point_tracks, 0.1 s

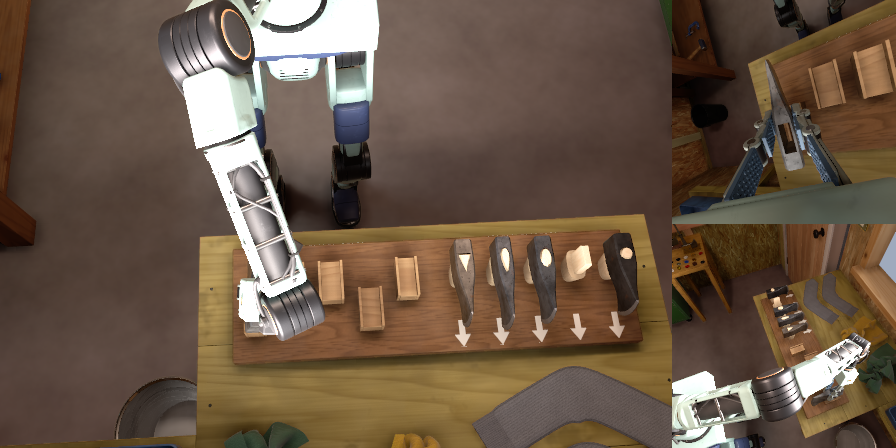R -138 117 1148, -29 2 96, 96 5 29, 25. Base. Camera 1262, 0 -35 -94
0: (268.4, 297.0, 1.033)
1: (241.7, 290.5, 1.141)
2: (267.6, 291.2, 1.154)
base: (0.000, 0.000, 0.000)

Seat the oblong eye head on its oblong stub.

0: (268.9, 293.8, 1.018)
1: (248.9, 287.8, 1.130)
2: (260.7, 288.1, 1.136)
